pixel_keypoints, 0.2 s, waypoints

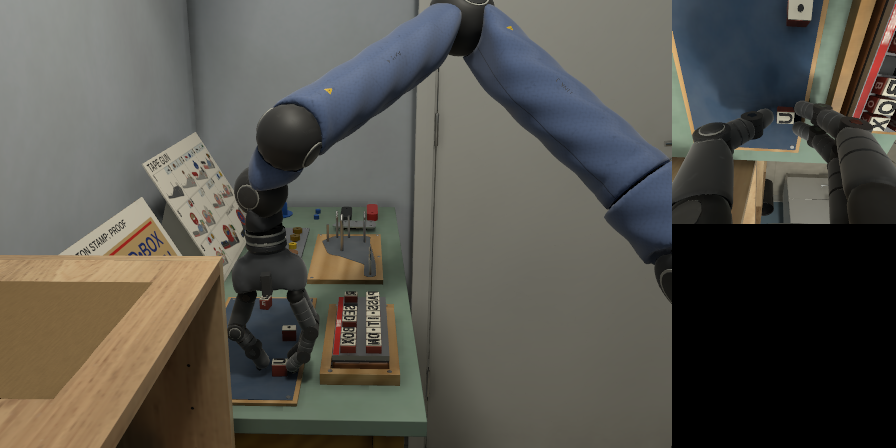R -90 204 993, 6 95 29, 100 -6 -2, 26, tips 0 -25 177, 15 23 178, -15 23 178. Base. Camera 523, -1 -96 -29

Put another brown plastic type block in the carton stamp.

R434588500429695500454694500t500505500i500496500m500495500 B500500500
